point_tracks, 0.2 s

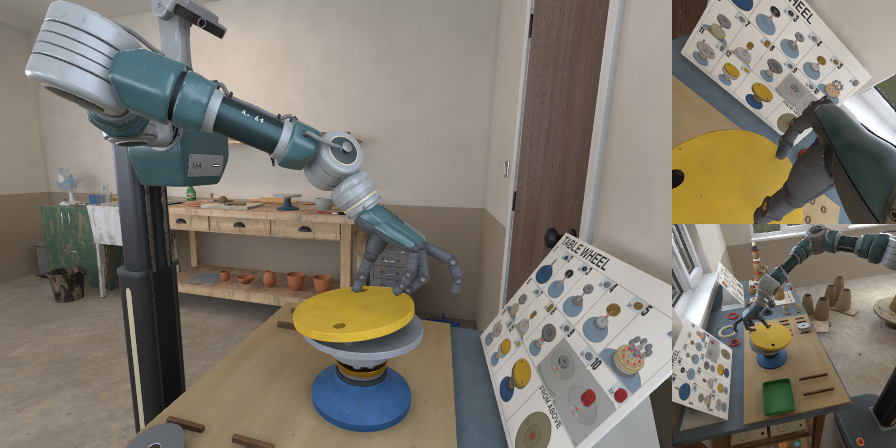R 96 103 523, -2 99 16, 98 5 -19, 91, tips 15 -17 121, 21 48 112, 4 130 108, -12 47 106, -23 46 107. Base. Camera 400, 1 -99 -17
0: (400.6, 212.7, 0.504)
1: (361.4, 285.8, 0.533)
2: (433.3, 292.0, 0.513)
3: (0.015, -0.017, 0.121)
4: (0.021, 0.048, 0.112)
5: (0.004, 0.130, 0.108)
6: (-0.012, 0.047, 0.106)
7: (-0.023, 0.046, 0.107)
base: (0.000, 0.000, 0.000)

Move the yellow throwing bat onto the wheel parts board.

0: (399.0, 212.5, 0.505)
1: (361.9, 286.4, 0.531)
2: (429.4, 290.8, 0.517)
3: (0.015, -0.017, 0.122)
4: (0.019, 0.033, 0.099)
6: (-0.010, 0.034, 0.093)
7: (-0.018, 0.034, 0.098)
